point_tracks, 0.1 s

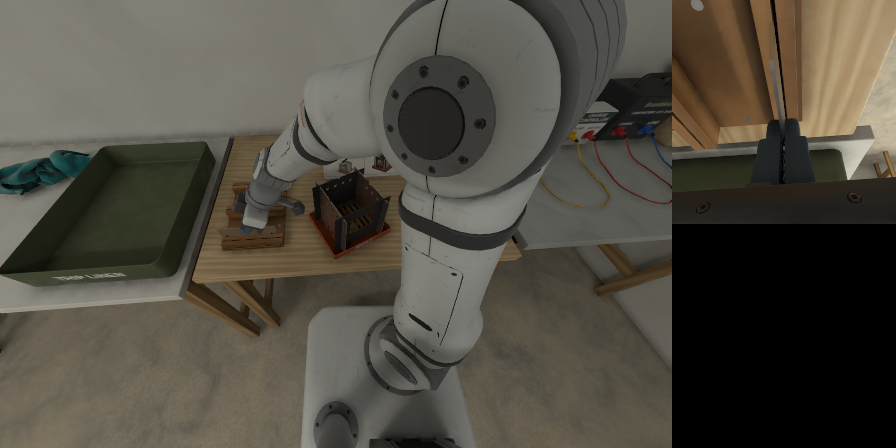R -236 11 592, -52 52 67, 8 82 -57, 1. Base. Camera 564, 0 -58 -81
0: (258.5, 200.2, 0.512)
1: (245.4, 224.0, 0.598)
2: (244.2, 230.7, 0.586)
base: (0.000, 0.000, 0.000)

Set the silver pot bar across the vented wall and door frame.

0: (259.3, 196.0, 0.503)
1: (245.4, 221.0, 0.588)
2: (244.3, 227.4, 0.577)
